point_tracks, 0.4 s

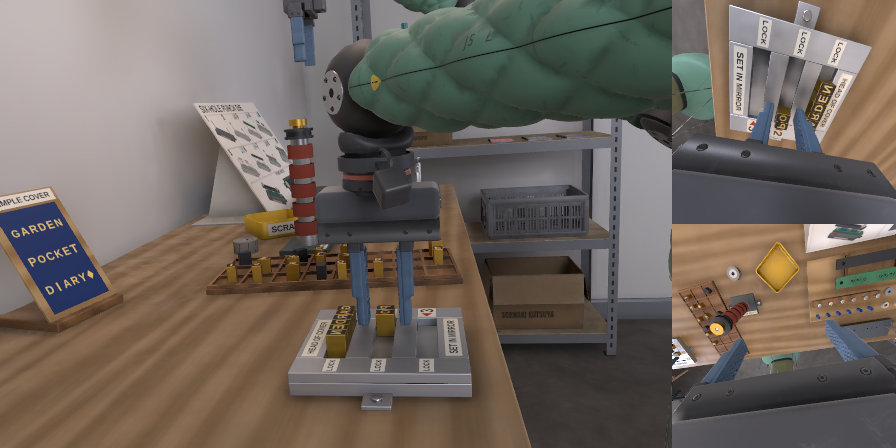R -57 -309 1061, 8 98 20, 10 -21 97, 110. L 47 84 553, 7 98 21, -99 4 17, 29. Camera 234, -7 -98 -20
0: (298.5, -12.3, 1.037)
1: (298.7, 53.4, 0.998)
2: (309.2, 58.7, 1.124)
10: (376.3, 186.8, 0.528)
11: (358.5, 309.7, 0.557)
12: (409.0, 309.0, 0.549)

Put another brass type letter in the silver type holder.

0: (299.0, -12.5, 1.037)
1: (299.1, 53.1, 0.998)
2: (309.5, 58.6, 1.125)
10: (360.6, 138.7, 0.564)
11: (347.1, 258.1, 0.586)
12: (389.4, 254.1, 0.589)
